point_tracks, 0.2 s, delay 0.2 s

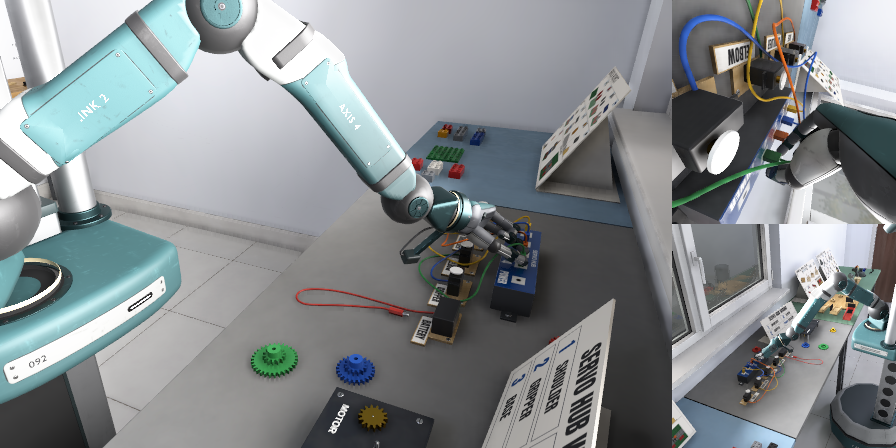R 304 48 789, 79 61 -5, 39 -44 80, 7, tips 15 31 125, 15 63 125, 6 43 74. Base. Camera 452, 1 -90 -44
0: (461.0, 207.8, 0.795)
1: (518.7, 256.3, 0.778)
2: (520.1, 248.3, 0.800)
3: (0.015, 0.031, 0.125)
4: (0.015, 0.063, 0.125)
5: (0.006, 0.043, 0.074)
base: (0.000, 0.000, 0.000)

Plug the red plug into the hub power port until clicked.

0: (441.4, 183.6, 0.764)
1: (498.7, 235.8, 0.749)
2: (500.9, 228.1, 0.771)
4: (0.015, 0.062, 0.126)
